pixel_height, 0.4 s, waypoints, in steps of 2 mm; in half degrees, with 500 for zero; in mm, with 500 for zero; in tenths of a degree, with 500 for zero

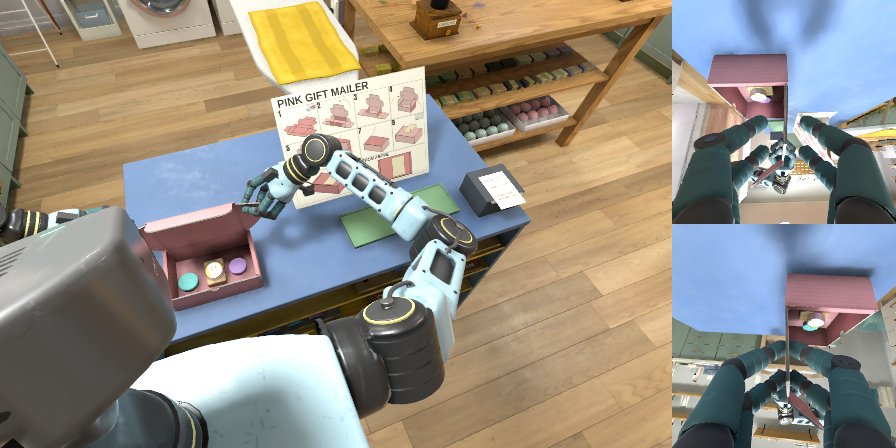R -182 673 497, -74 64 -19, 31 8 -95, 0, tips 19 -3 129, 19 10 128, -19 11 128, -19 -2 129. L -437 661 407, 72 64 27, -32 -4 95, 32, tips 19 24 131, 19 -25 131, -19 -24 131, -19 25 131. Base. Camera 1627, 2 83 56, 100 -2 0

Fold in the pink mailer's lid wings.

R250206477501501500500t500515491i500476486m500479488r500520487 L134236476504502501484t500492500i500509500m500508500r500492500 B500500500
